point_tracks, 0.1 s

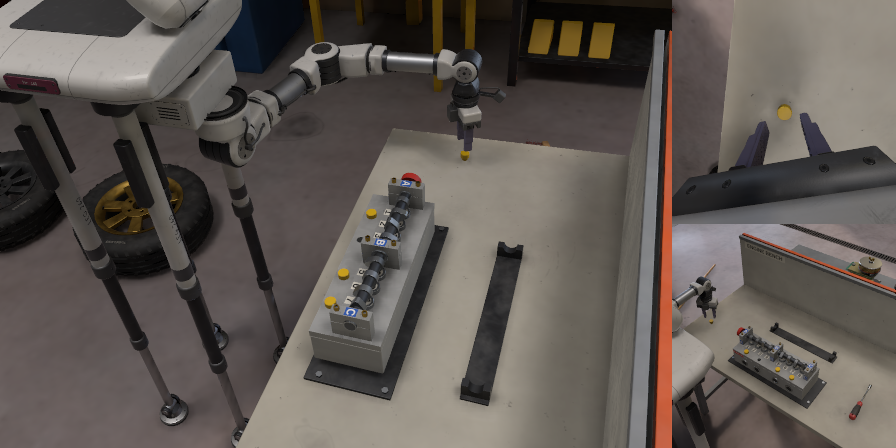R 342 -220 1830, 10 73 67, 18 65 -74, 44. Base. Camera 1997, -11 -73 -68
0: (464.9, 101.7, 1.749)
1: (460.0, 133.3, 1.854)
2: (467.6, 147.0, 1.807)
base: (0.000, 0.000, 0.000)

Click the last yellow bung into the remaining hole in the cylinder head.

0: (465.0, 103.2, 1.752)
1: (460.1, 134.8, 1.857)
2: (467.7, 148.5, 1.809)
